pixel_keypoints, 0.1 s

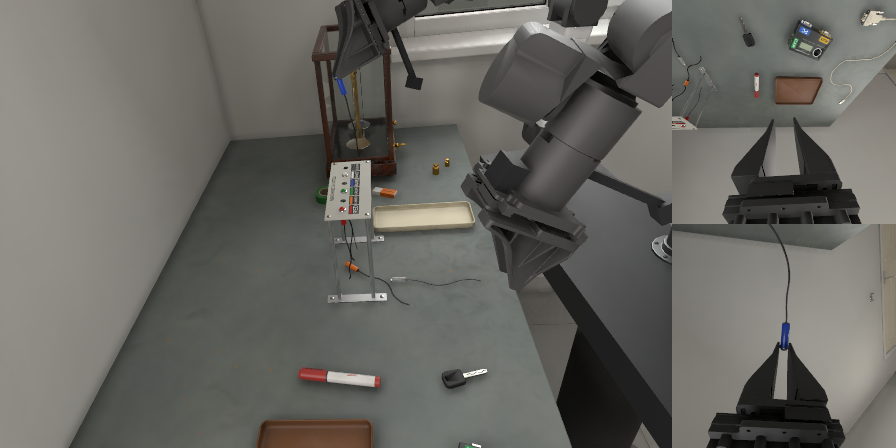R 8 -253 797, -79 57 -23, 41 21 -89, 12. L 190 52 503, -40 76 50, 9 58 -81, 25. Camera 1445, -11 -81 -58

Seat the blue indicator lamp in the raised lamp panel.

R555231508499281503505277508 L752435500
